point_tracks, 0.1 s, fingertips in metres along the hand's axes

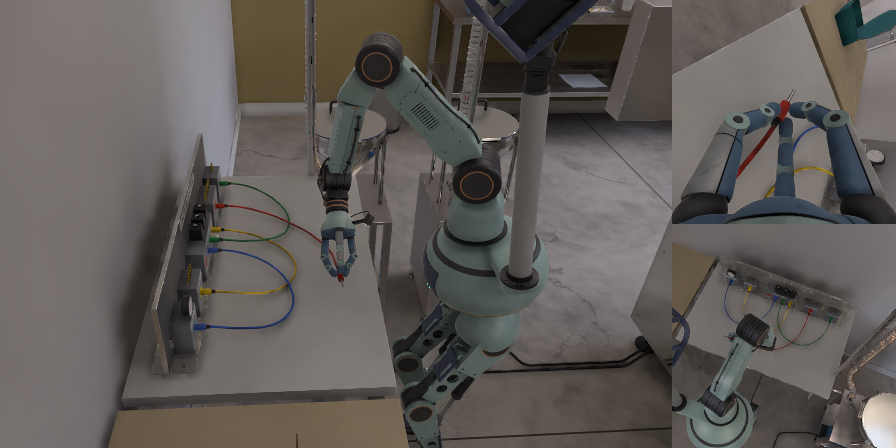R 10 114 1481, 5 93 -36, -85 -15 -51, 13, tips 0 -13 149, 13 8 146, -11 9 150. Base. Camera 1856, 2 -82 -57
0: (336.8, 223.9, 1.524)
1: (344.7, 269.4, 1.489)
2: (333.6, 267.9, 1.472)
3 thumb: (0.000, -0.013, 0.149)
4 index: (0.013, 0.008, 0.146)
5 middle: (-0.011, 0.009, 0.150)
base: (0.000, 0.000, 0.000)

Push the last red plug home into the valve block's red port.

0: (332.2, 222.2, 1.527)
1: (331.5, 267.7, 1.488)
2: (324.3, 266.1, 1.480)
3 thumb: (0.000, -0.007, 0.147)
5 middle: (-0.006, 0.001, 0.146)
